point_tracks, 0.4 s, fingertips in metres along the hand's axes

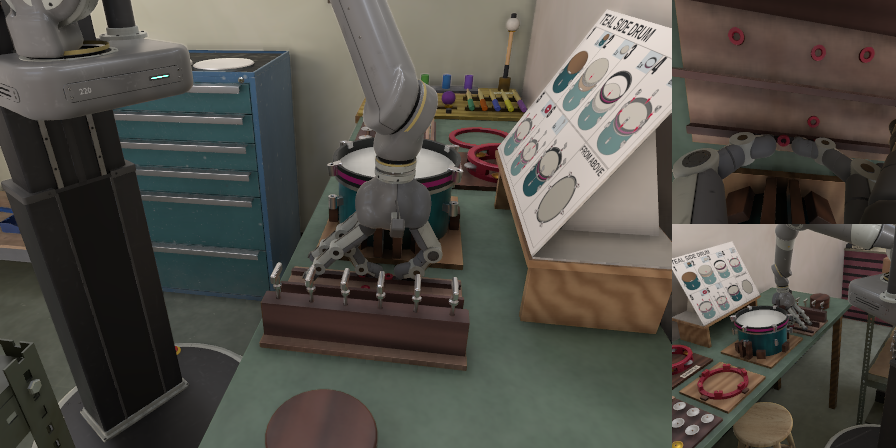R 86 84 806, -1 88 47, -100 -5 8, 17, tips 0 -21 158, 30 124 157, 0 19 160, -30 125 157. Base. Camera 468, -2 -88 -47
0: (391.6, 208.6, 0.749)
1: (398.5, 274.9, 0.805)
2: (376.0, 273.6, 0.808)
3 thumb: (0.000, -0.021, 0.158)
4 index: (0.030, 0.124, 0.157)
5 middle: (0.000, 0.019, 0.160)
6 ring: (-0.030, 0.125, 0.157)
base: (0.000, 0.000, 0.000)

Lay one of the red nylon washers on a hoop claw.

0: (391.4, 209.0, 0.750)
1: (395.2, 275.0, 0.805)
2: (378.8, 274.1, 0.808)
3 thumb: (0.000, -0.016, 0.158)
5 middle: (0.000, 0.014, 0.160)
